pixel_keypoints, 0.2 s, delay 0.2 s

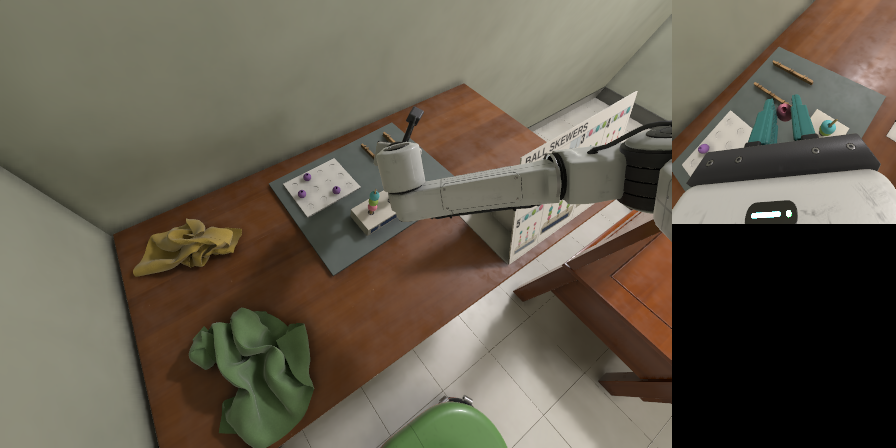R 150 -188 683, 16 -38 91, 98 18 -10, 23. Base. Head -30 60. Camera 667, 0 -50 -87

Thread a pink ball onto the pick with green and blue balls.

R591409454576395461591398462 B500500500
